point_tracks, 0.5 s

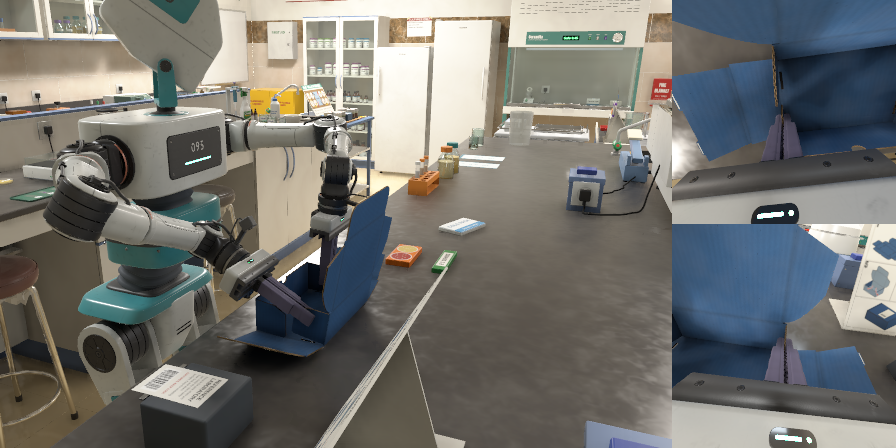R -53 175 1092, 81 56 -19, -40 27 -88, 3. L -24 127 1323, -10 94 33, -39 27 -88, 2. Base. Camera 544, 0 -96 -29
0: (257.7, 278.9, 1.115)
1: (309.8, 312.9, 1.102)
2: (304.6, 317.8, 1.082)
10: (329.7, 229.4, 1.284)
11: (322.8, 280.0, 1.314)
12: (326.7, 276.7, 1.333)
base: (0.000, 0.000, 0.000)

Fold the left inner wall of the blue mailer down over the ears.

0: (257.4, 286.5, 1.119)
1: (306.0, 325.3, 1.112)
2: (301.6, 329.8, 1.094)
10: (330.3, 230.6, 1.283)
11: (323.3, 281.1, 1.313)
12: (326.8, 278.0, 1.331)
